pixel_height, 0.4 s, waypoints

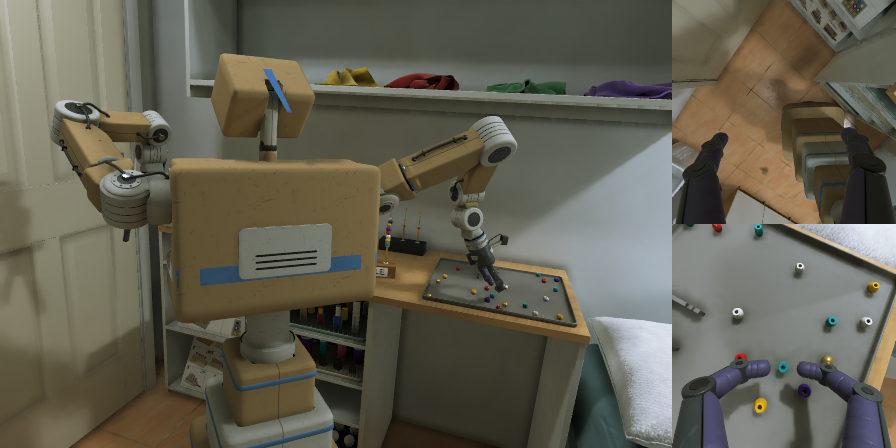R 488 487 1239, 48 88 5, 11 0 -99, 26, tips 0 -22 130, 0 21 131. L -494 385 1252, 0 100 0, 91 0 41, 126, tips 0 75 146, 0 -74 147. Base. Camera 521, 1 25 97, 100 -5 0

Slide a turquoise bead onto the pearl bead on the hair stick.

R493296005500500500501i500501500 L154234137 B500500500
